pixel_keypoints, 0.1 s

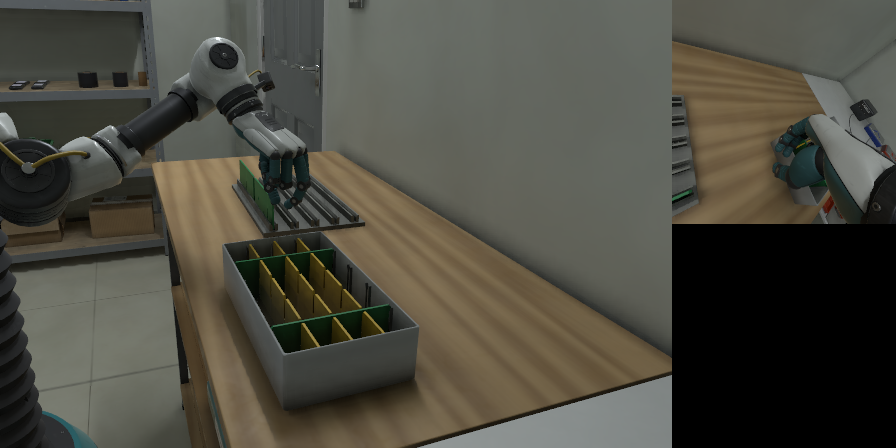R -83 -41 859, -1 94 33, 88 16 -44, 14, tips 15 32 124, 24 61 125, 6 61 125, -10 40 66, -21 39 60. Base. Camera 375, 2 -93 -35

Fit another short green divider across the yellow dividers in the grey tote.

R437337561428443557449447561t500500500m500500500r500500500l500500500 B500500500
